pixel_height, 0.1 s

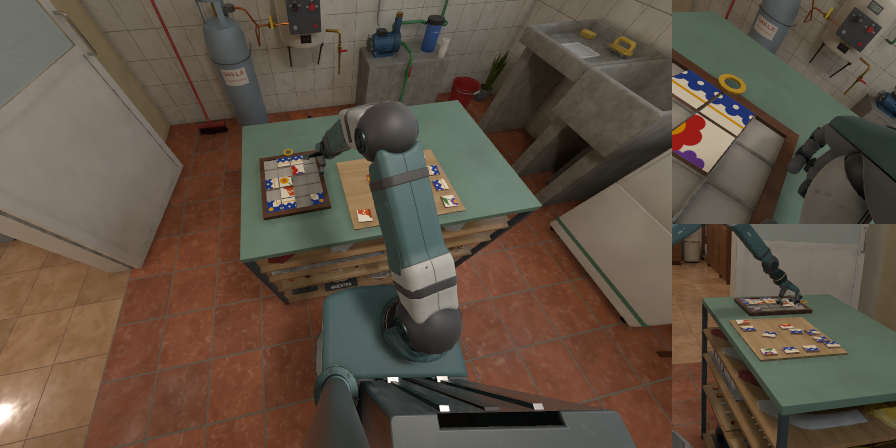R -68 680 672, -14 99 -2, -15 0 99, 32, tips 16 14 109, 15 79 110, 7 43 71. Base. Camera 723, 0 87 50, 100 0 0

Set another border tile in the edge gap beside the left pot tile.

R332165045500508499501t500499501i500500500m499501503
